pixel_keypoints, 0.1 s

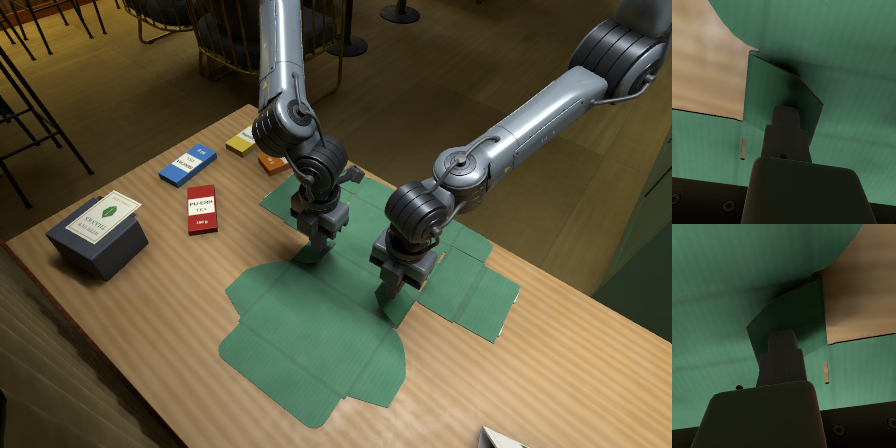R -33 39 791, -5 64 77, -82 -47 34, 0. L 104 117 733, -4 64 77, -82 -46 34, 0. Base. Camera 678, 5 -64 -77

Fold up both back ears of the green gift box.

R484479522488544518478534520 L564546528549598525558606525 B500500500
